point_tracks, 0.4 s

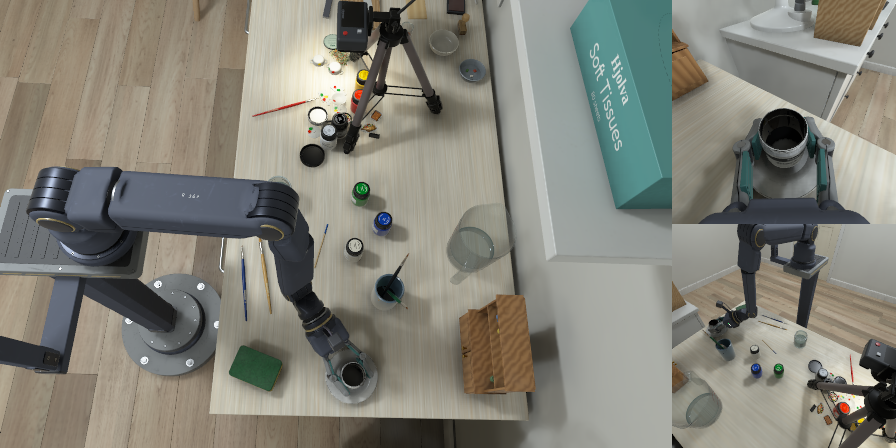R 39 317 1015, 52 85 14, -81 53 -25, 48. Camera 1092, 5 -36 -93
0: (323.6, 330.3, 0.999)
1: (367.3, 368.3, 1.024)
2: (340.7, 388.7, 1.007)

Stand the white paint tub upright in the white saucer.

0: (323.5, 330.3, 1.000)
1: (371.5, 365.1, 1.027)
2: (336.2, 392.1, 1.005)
